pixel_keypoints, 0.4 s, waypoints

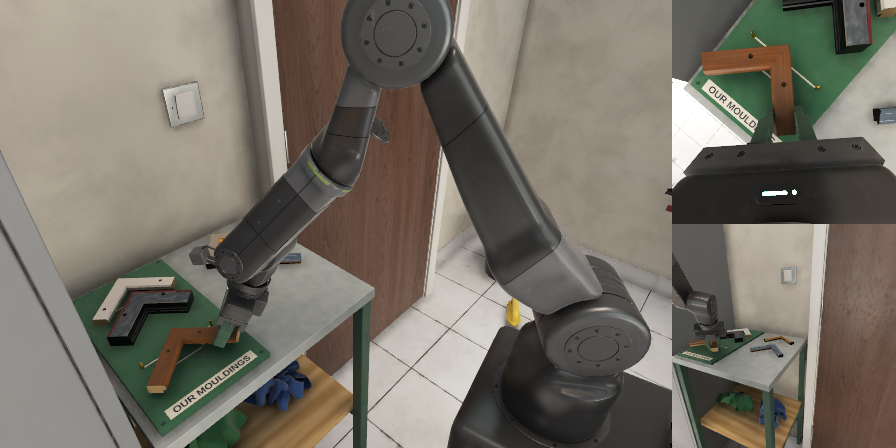R -204 195 777, -43 76 48, -2 -54 84, 29. Base. Camera 633, -2 -84 -54

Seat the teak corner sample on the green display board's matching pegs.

R410591503385672508390647498 B500500500
